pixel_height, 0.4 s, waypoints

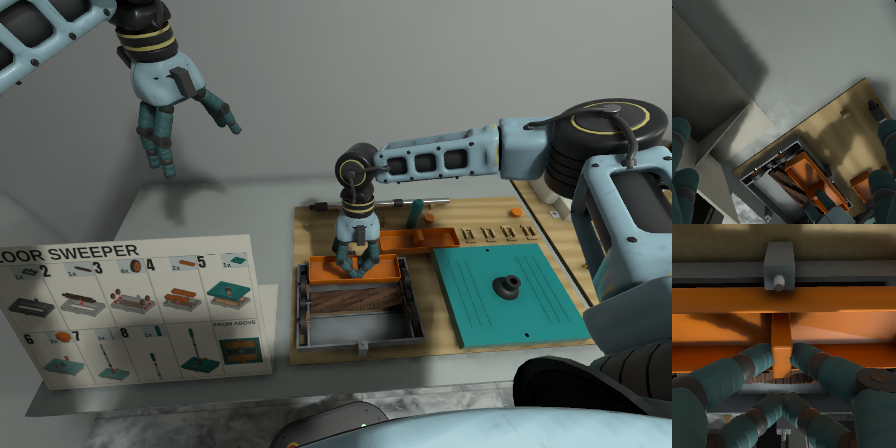R 43 523 292, 2 94 -35, 100 0 7, 6, tips 19 -12 130, 19 10 131, -19 4 130, -19 -6 130. L -227 280 385, 0 100 0, 57 0 82, 112, tips 19 66 131, 19 -66 131, -19 -66 131, -19 66 131. Base. Camera 621, 0 79 61, 100 0 0

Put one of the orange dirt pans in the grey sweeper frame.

R355264098495498497494t500514494i500477487m500479488r500520489 L196142340500501500500 B500500500
